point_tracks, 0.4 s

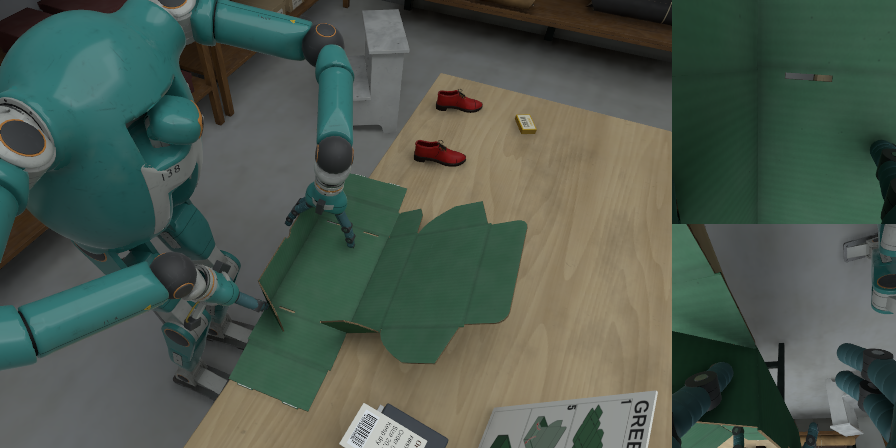R -183 141 971, 29 26 92, -86 -36 37, 78, tips 0 -48 146, 12 48 147, -12 47 147. L -35 13 1114, -14 61 78, 92 38 -14, 126, tips 0 75 145, 12 -74 147, -12 -74 147. Base. Camera 1674, -1 -66 -75
0: (210.3, 285.4, 0.861)
1: (262.0, 304.8, 0.953)
2: (222.8, 284.3, 0.990)
3: (0.000, -0.048, 0.146)
4: (0.012, 0.048, 0.147)
5: (-0.012, 0.047, 0.147)
10: (326.1, 193.7, 1.021)
11: (349.3, 241.0, 1.104)
12: (290.4, 216.5, 1.124)
13: (0.000, 0.075, 0.145)
14: (0.012, -0.074, 0.147)
15: (-0.012, -0.074, 0.147)
base: (0.000, 0.000, 0.000)

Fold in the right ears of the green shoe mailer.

0: (229.9, 252.6, 0.904)
1: (276.6, 279.3, 0.992)
2: (239.2, 258.5, 1.032)
3: (0.000, -0.050, 0.145)
4: (0.012, 0.048, 0.146)
5: (-0.012, 0.048, 0.147)
10: (327.1, 196.8, 1.030)
11: (346.5, 242.6, 1.116)
12: (292.1, 218.6, 1.132)
13: (0.000, 0.067, 0.148)
14: (0.012, -0.070, 0.148)
15: (-0.012, -0.072, 0.148)
